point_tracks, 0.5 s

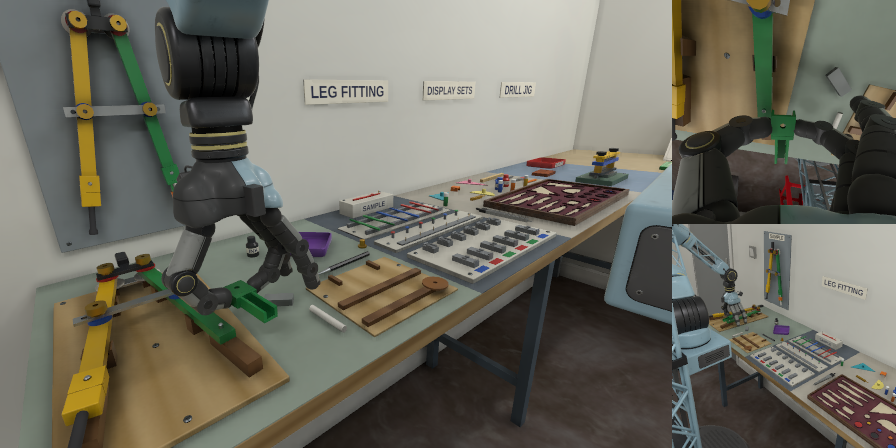R -121 92 442, 3 94 33, 69 -26 68, 23, tips 0 -26 158, 30 95 176, 0 21 160, -30 95 176. Camera 297, -4 -95 -33
0: (227.3, 204.8, 0.403)
1: (224.7, 302.1, 0.428)
2: (254.3, 288.5, 0.457)
3: (0.000, -0.026, 0.158)
4: (0.030, 0.095, 0.176)
5: (0.000, 0.021, 0.160)
6: (-0.030, 0.095, 0.176)

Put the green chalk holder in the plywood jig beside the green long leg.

0: (205.4, 225.0, 0.391)
1: (212.4, 322.1, 0.419)
2: (233.6, 311.5, 0.438)
3: (0.000, -0.018, 0.155)
5: (0.000, 0.008, 0.154)
6: (-0.030, 0.095, 0.177)
